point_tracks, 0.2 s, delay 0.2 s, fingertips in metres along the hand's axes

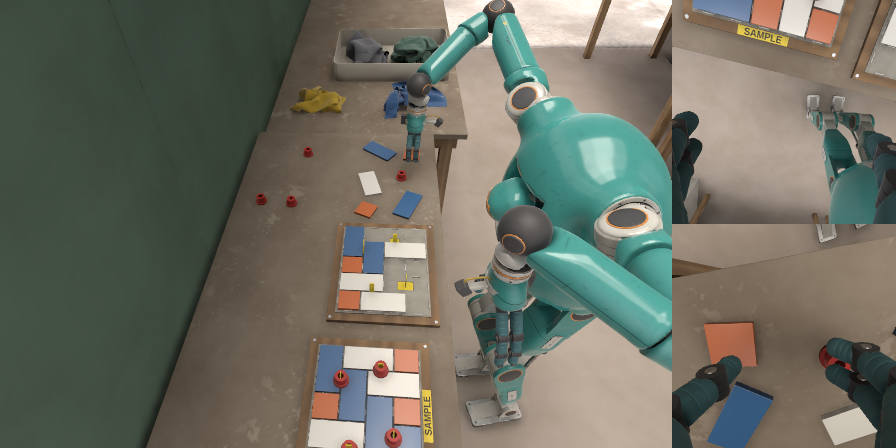R 256 -244 1495, 5 69 72, -21 71 -67, 66, tips 0 -42 145, 12 41 147, -12 41 147. L 277 172 802, 5 69 72, -9 -71 69, 126, tips 0 75 145, 12 -74 147, -12 -74 147. Base. Camera 995, -5 -69 -72
0: (415.1, 118.0, 1.408)
1: (413.6, 141.5, 1.524)
2: (411.1, 157.2, 1.466)
3 thumb: (0.000, -0.042, 0.145)
4 index: (0.012, 0.041, 0.147)
5 middle: (-0.012, 0.041, 0.147)
10: (505.8, 278.9, 0.716)
11: (478.3, 286.3, 0.853)
12: (505.6, 357.7, 0.752)
13 thumb: (0.000, 0.075, 0.145)
14 index: (0.012, -0.074, 0.147)
15 middle: (-0.012, -0.074, 0.147)
base: (0.000, 0.000, 0.000)

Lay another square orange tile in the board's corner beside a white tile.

0: (415.2, 114.7, 1.467)
1: (413.9, 137.5, 1.583)
2: (411.2, 152.6, 1.525)
3 thumb: (0.000, -0.043, 0.145)
10: (505.7, 278.8, 0.716)
11: (478.2, 286.3, 0.853)
12: (505.5, 357.6, 0.752)
